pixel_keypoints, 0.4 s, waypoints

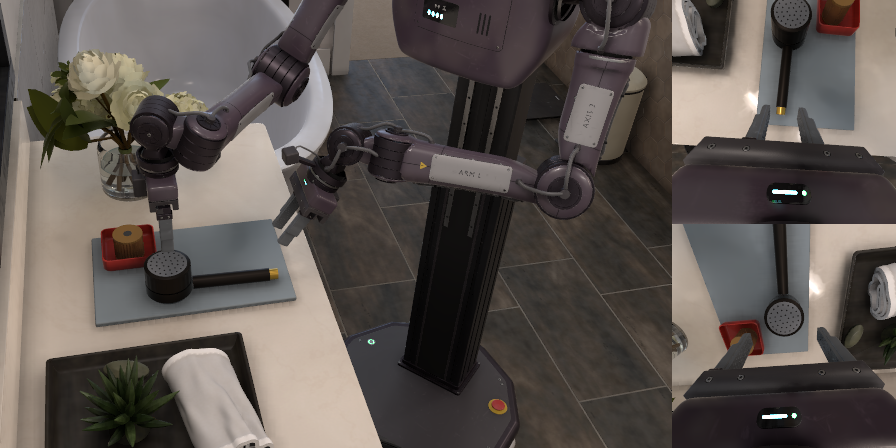R -296 3 1413, -6 78 62, 25 61 -75, 94. L -96 11 1483, -58 71 39, -25 -61 75, 39. Base. Camera 1057, 6 -78 -62

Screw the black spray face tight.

R323415499325471499331531499 L484435499443492500450522500 B500500500
